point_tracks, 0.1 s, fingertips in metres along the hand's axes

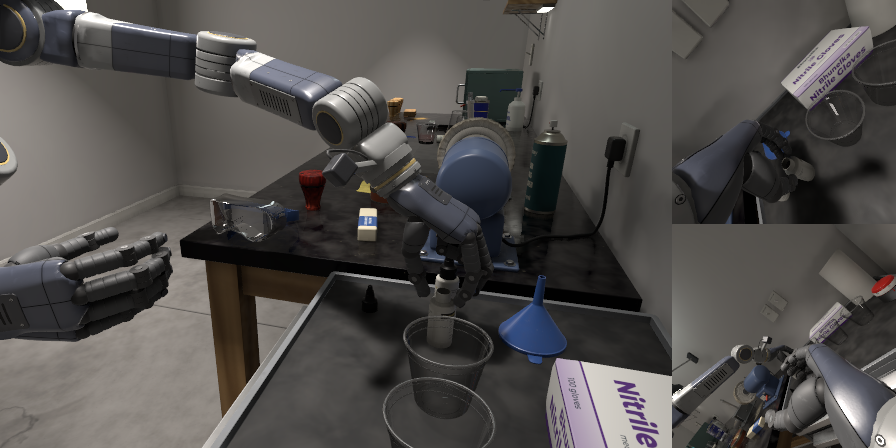R -206 18 458, 50 -38 78, 86 11 -50, 62, tips 15 9 125, 21 85 125, 4 85 125, -12 86 122, -28 88 109. L 128 79 555, 7 93 37, -91 -9 40, 29, tips 15 -24 124, 24 -69 125, 6 -69 126, -10 -41 58, -22 -41 53. Camera 342, 0 -94 -35
0: (0.3, 302.5, 0.365)
1: (103.5, 235.7, 0.479)
2: (155.9, 246.1, 0.438)
3 thumb: (0.015, 0.009, 0.125)
4 index: (0.021, 0.085, 0.125)
5 middle: (0.004, 0.085, 0.125)
6 ring: (-0.012, 0.086, 0.122)
7 little: (-0.028, 0.088, 0.109)
10: (443.0, 194.4, 0.510)
11: (421.4, 285.9, 0.564)
12: (462.5, 291.9, 0.545)
13 thumb: (0.015, -0.024, 0.124)
14 index: (0.024, -0.069, 0.125)
15 middle: (0.006, -0.069, 0.126)
16 ring: (-0.010, -0.041, 0.058)
17 little: (-0.022, -0.041, 0.053)

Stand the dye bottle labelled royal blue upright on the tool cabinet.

0: (0.3, 302.6, 0.365)
1: (103.6, 235.8, 0.479)
2: (155.8, 246.2, 0.438)
3 thumb: (0.015, 0.009, 0.124)
6 ring: (-0.012, 0.085, 0.122)
10: (443.6, 178.5, 0.504)
11: (417.5, 272.0, 0.561)
12: (468.0, 278.7, 0.537)
13 thumb: (0.015, -0.019, 0.124)
14 index: (0.024, -0.074, 0.125)
15 middle: (0.006, -0.074, 0.126)
16 ring: (-0.010, -0.040, 0.064)
17 little: (-0.021, -0.040, 0.059)
